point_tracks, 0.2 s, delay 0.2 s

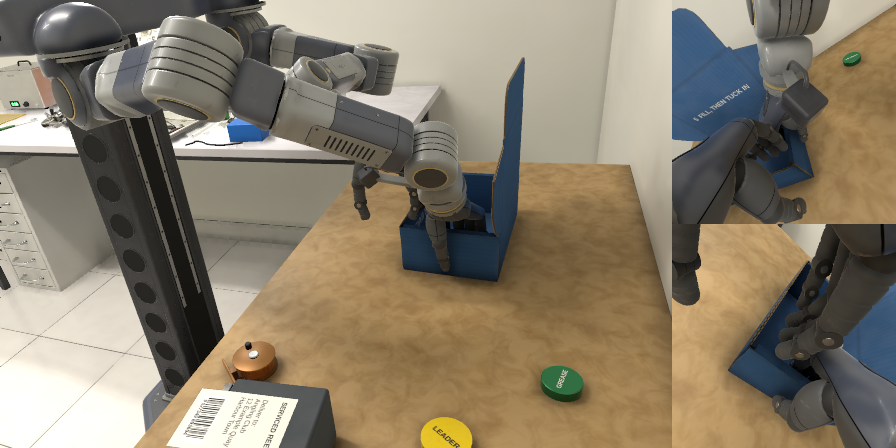R 178 60 833, 11 92 38, 43 -38 82, 4, tips 16 40 122, 20 59 125, 4 60 125, -12 61 121, -28 59 109. L 85 -20 834, 15 91 39, -96 3 29, 63, tips 15 -8 124, 20 -85 125, 4 -86 126, -13 -86 121, -27 -88 110. Base. Camera 1246, -12 -88 -46
0: (443.7, 190.0, 0.788)
1: (443.8, 264.0, 0.823)
2: (447.7, 257.3, 0.843)
3: (0.016, 0.040, 0.122)
4: (0.020, 0.059, 0.125)
5: (0.004, 0.060, 0.125)
6: (-0.012, 0.061, 0.121)
7: (-0.028, 0.059, 0.109)
10: (379.7, 137.6, 0.787)
11: (363.0, 211.3, 0.846)
12: (413.7, 209.5, 0.822)
13: (0.015, -0.008, 0.124)
14: (0.020, -0.085, 0.125)
15: (0.004, -0.086, 0.126)
16: (-0.013, -0.086, 0.121)
17: (-0.027, -0.088, 0.110)
base: (0.000, 0.000, 0.000)

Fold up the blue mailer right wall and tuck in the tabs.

0: (441.7, 190.1, 0.789)
1: (442.4, 263.6, 0.825)
2: (445.6, 258.1, 0.842)
3: (0.018, 0.062, 0.112)
4: (0.020, 0.045, 0.120)
5: (0.004, 0.053, 0.123)
6: (-0.012, 0.060, 0.120)
7: (-0.028, 0.058, 0.108)
10: (377.6, 136.8, 0.787)
11: (361.3, 210.6, 0.846)
12: (412.0, 208.6, 0.821)
13: (0.015, -0.009, 0.124)
15: (0.004, -0.085, 0.125)
base: (0.004, 0.000, 0.000)
